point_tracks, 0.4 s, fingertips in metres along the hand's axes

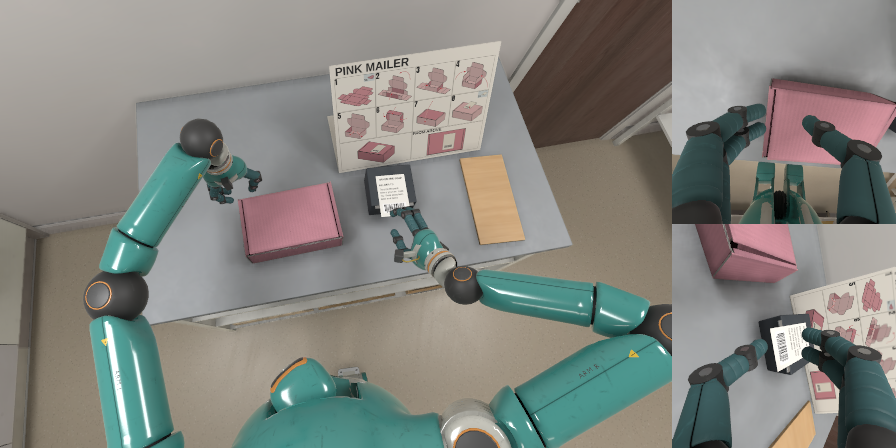R 144 1 897, -41 -49 77, 6 -86 -51, 37, tips 0 -27 145, 12 27 146, -12 27 146. L -227 -77 895, 4 31 95, 95 -31 5, 39, tips 0 29 145, 12 -27 146, -12 -27 147. Base. Camera 1852, 1 -31 -95
0: (426.8, 251.2, 0.805)
1: (394.6, 233.6, 0.912)
2: (398.0, 213.0, 0.883)
3 thumb: (0.000, -0.027, 0.145)
4 index: (0.012, 0.027, 0.146)
5 middle: (-0.012, 0.027, 0.146)
10: (222.0, 167.5, 0.781)
11: (250.7, 186.5, 0.897)
12: (226.6, 194.1, 0.894)
13 thumb: (0.000, 0.029, 0.145)
14 index: (0.012, -0.027, 0.146)
15 middle: (-0.012, -0.027, 0.147)
base: (0.000, 0.000, 0.000)

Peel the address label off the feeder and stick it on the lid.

0: (432.9, 253.5, 0.814)
1: (401.0, 234.5, 0.921)
2: (399.9, 215.5, 0.885)
3 thumb: (0.000, -0.028, 0.145)
4 index: (0.012, 0.026, 0.146)
5 middle: (-0.012, 0.026, 0.146)
10: (226.2, 167.2, 0.780)
11: (252.8, 187.3, 0.896)
12: (228.6, 193.2, 0.892)
13 thumb: (0.000, 0.028, 0.145)
